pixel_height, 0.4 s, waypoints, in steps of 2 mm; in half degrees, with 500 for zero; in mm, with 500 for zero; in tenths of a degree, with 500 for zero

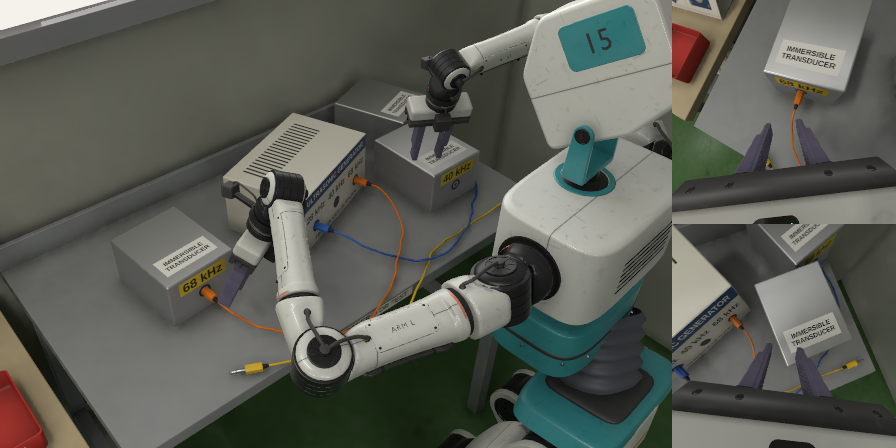R 203 913 1334, -7 95 30, 98 2 18, 44. L -192 955 943, -41 91 1, 29 12 95, 44. Base. Camera 1919, 0 64 77, 100 0 0

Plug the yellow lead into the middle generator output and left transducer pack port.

R465157498503552497499 L248309478506471500500 B500500500
